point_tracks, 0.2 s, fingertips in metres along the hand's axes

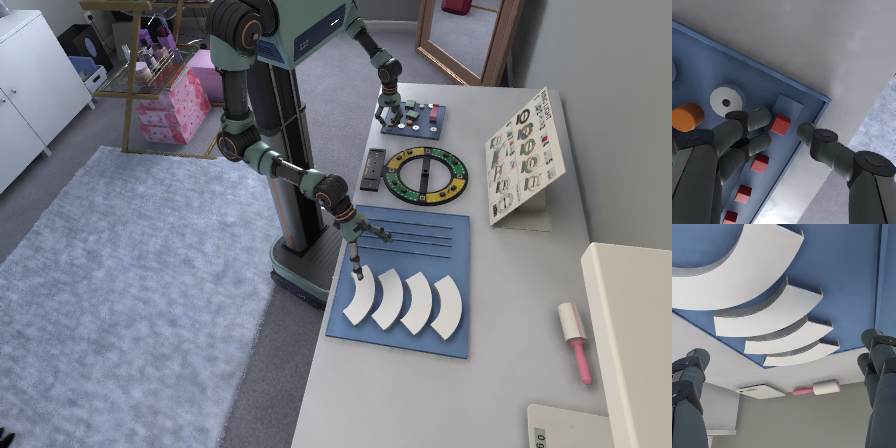R 108 91 1192, 52 75 41, 58 -66 48, 126, tips 0 -75 146, 12 74 147, -12 74 147. L 220 -420 1741, 8 64 77, -99 13 -1, 22, tips 0 20 145, 12 -19 147, -12 -19 146. Base. Camera 1121, -8 -63 -77
0: (351.8, 223.4, 1.143)
1: (358.8, 273.6, 1.156)
2: (386.2, 237.8, 1.227)
3 thumb: (0.000, -0.075, 0.146)
4 index: (0.012, 0.074, 0.147)
5 middle: (-0.012, 0.074, 0.147)
10: (388.5, 96.7, 1.649)
11: (383.0, 122.4, 1.741)
12: (393.0, 121.1, 1.741)
13 thumb: (0.000, 0.020, 0.145)
14 index: (0.012, -0.019, 0.147)
15 middle: (-0.012, -0.019, 0.146)
base: (0.000, 0.000, 0.000)

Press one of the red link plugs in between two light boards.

10: (388.4, 96.7, 1.649)
11: (384.0, 122.3, 1.741)
12: (391.9, 121.2, 1.741)
13 thumb: (0.000, 0.015, 0.145)
14 index: (0.012, -0.014, 0.147)
15 middle: (-0.012, -0.015, 0.146)
